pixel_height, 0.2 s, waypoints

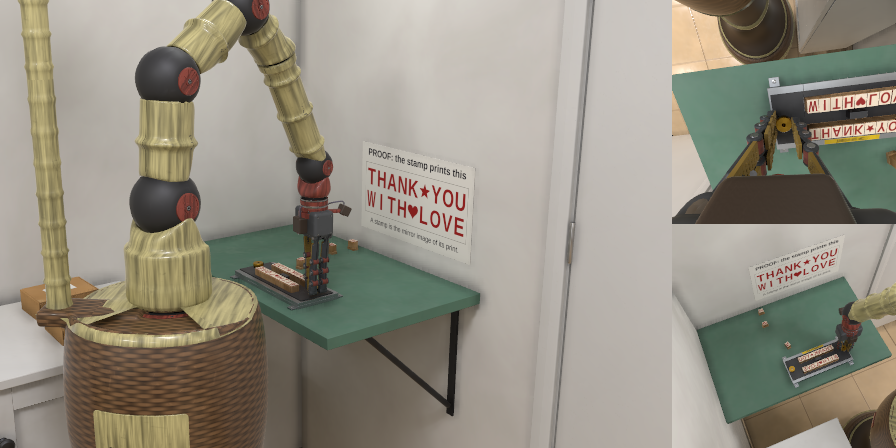R -47 677 1855, -1 100 -1, -54 0 84, 24. Camera 723, 0 28 96, 100 -1 0

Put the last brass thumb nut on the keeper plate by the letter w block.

R312283044500500500493
